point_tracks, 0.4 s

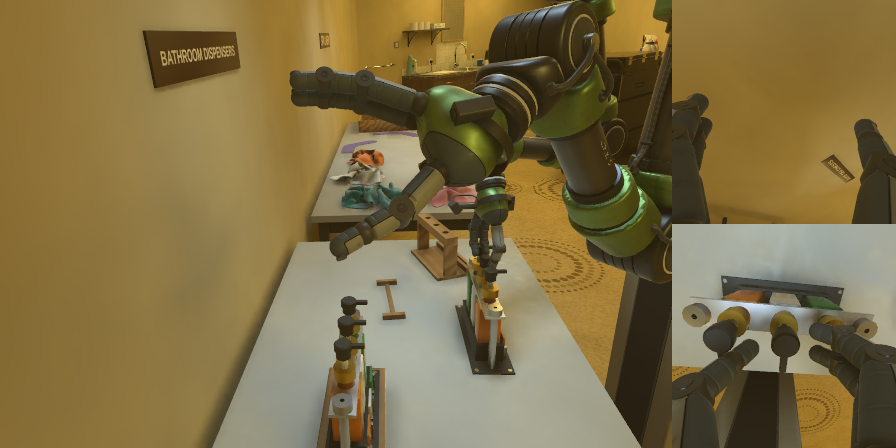R 317 67 982, 5 92 39, -9 -39 92, 45, tips 0 -32 145, 12 31 146, -12 30 146. L -8 -52 383, -97 21 -12, 24 91 -35, 126, tips 0 75 145, 12 -74 147, -12 -74 147. Base. Camera 653, -7 -93 -37
0: (490.4, 201.5, 0.935)
1: (491.8, 261.9, 0.952)
2: (479.8, 248.1, 1.012)
3: (0.000, -0.032, 0.145)
4: (0.012, 0.031, 0.146)
5: (-0.012, 0.030, 0.146)
10: (462.6, 132.9, 0.398)
11: (347.4, 241.2, 0.358)
12: (306.8, 88.1, 0.409)
13: (0.000, 0.075, 0.145)
14: (0.012, -0.074, 0.147)
15: (-0.012, -0.074, 0.147)
base: (0.000, 0.000, 0.000)

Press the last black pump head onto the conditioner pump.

0: (496.7, 171.0, 0.921)
1: (489.0, 233.9, 0.907)
2: (473.5, 224.5, 0.984)
3: (0.000, -0.039, 0.145)
4: (0.012, 0.038, 0.146)
5: (-0.012, 0.038, 0.146)
10: (462.1, 133.2, 0.398)
11: (347.1, 241.7, 0.358)
12: (306.3, 88.6, 0.409)
